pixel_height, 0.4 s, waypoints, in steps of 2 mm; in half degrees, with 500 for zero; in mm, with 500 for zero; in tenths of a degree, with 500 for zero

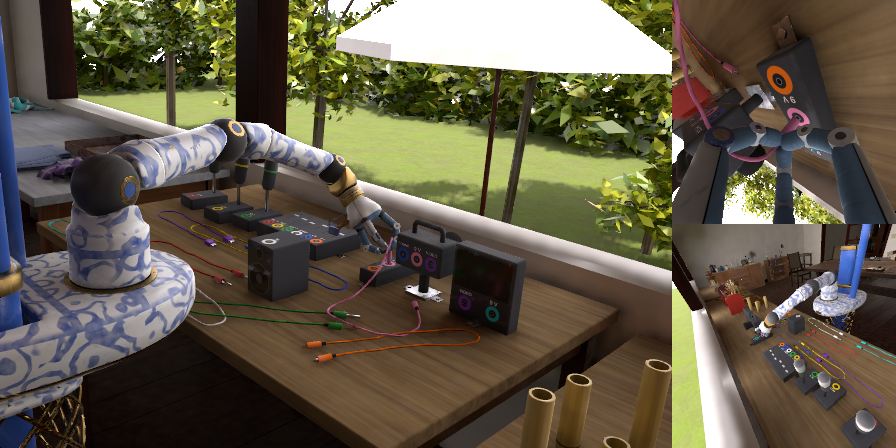R 155 548 1505, 59 70 -39, 26 30 92, 1, tips 0 -11 133, 5 2 130, -8 5 133. Base. Camera 1376, 1 31 95, 100 -5 0

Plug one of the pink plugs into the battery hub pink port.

R389253411511500518499t500509494i492496495m512493491 B500500500
